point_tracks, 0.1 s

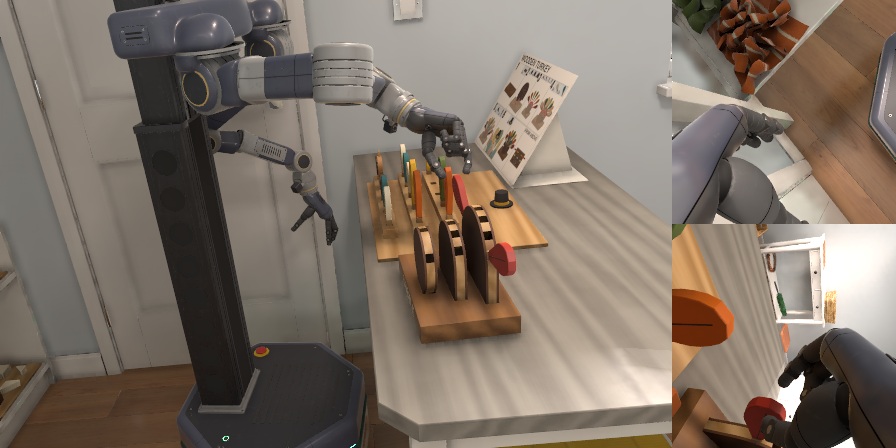R 227 -104 1136, 18 92 -35, 98 -19 0, 18, tips 16 23 124, 16 70 125, 7 44 67, -10 40 61, -22 40 55. L -74 33 1835, -32 85 43, -94 -35 -2, 96, tips 15 12 123, 21 -106 124, 4 -106 125, -13 -107 122, -28 -104 102. Base. Camera 1310, -11 -91 -40
0: (437.6, 115.9, 1.179)
1: (443.0, 171.0, 1.136)
2: (462.6, 167.2, 1.136)
3: (0.016, 0.023, 0.124)
4: (0.016, 0.070, 0.125)
5: (0.007, 0.044, 0.067)
6: (-0.010, 0.040, 0.061)
7: (-0.022, 0.040, 0.055)
10: (323.1, 200.4, 1.783)
11: (293.6, 227.2, 1.834)
12: (328.6, 240.1, 1.836)
13: (0.015, 0.012, 0.123)
14: (0.021, -0.106, 0.124)
15: (0.004, -0.106, 0.125)
16: (-0.013, -0.107, 0.122)
17: (-0.028, -0.104, 0.102)
base: (0.000, 0.000, 0.000)

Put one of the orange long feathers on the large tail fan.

0: (436.8, 103.5, 1.191)
1: (440.1, 160.4, 1.162)
2: (459.4, 156.9, 1.161)
3: (0.015, 0.024, 0.124)
5: (0.007, 0.043, 0.073)
6: (-0.010, 0.040, 0.062)
7: (-0.021, 0.039, 0.057)
10: (323.2, 200.4, 1.783)
11: (293.6, 227.2, 1.834)
12: (328.7, 240.1, 1.836)
base: (0.000, 0.000, 0.001)
